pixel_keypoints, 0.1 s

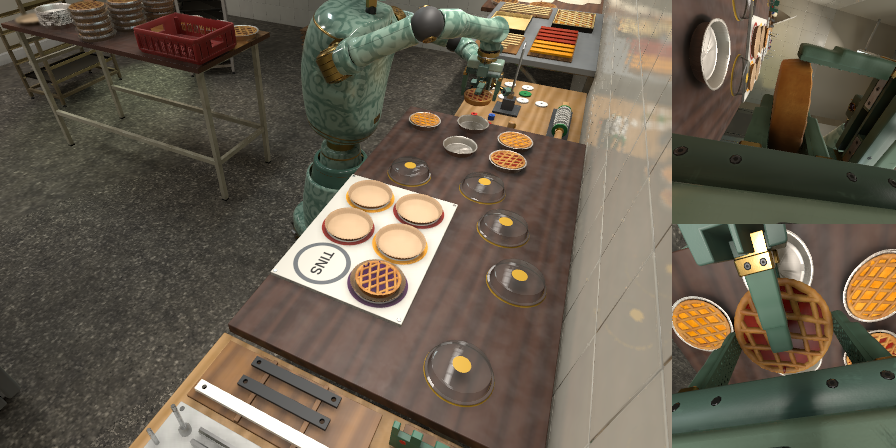R 496 -451 1485, 0 74 67, 90 30 -33, 96. L 493 -444 1494, -44 59 -67, 0 -75 -66, 24. Base. Camera 790, 0 -75 -66

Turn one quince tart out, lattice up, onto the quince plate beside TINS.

R649254500625301499656310501 L646290500640302502638316498 B500500500
